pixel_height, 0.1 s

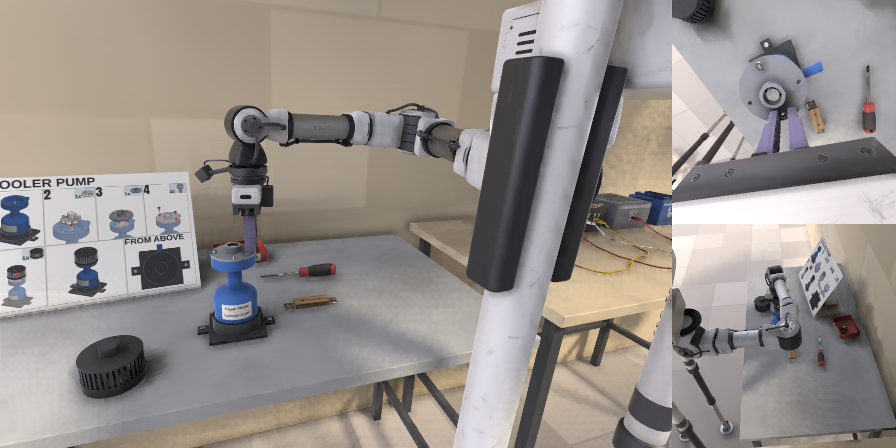R -157 259 667, 0 100 0, -13 0 99, 12. Base. Camera 441, 1 31 95, 100 -4 0

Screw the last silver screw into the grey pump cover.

R250242181500494500495 B500500500
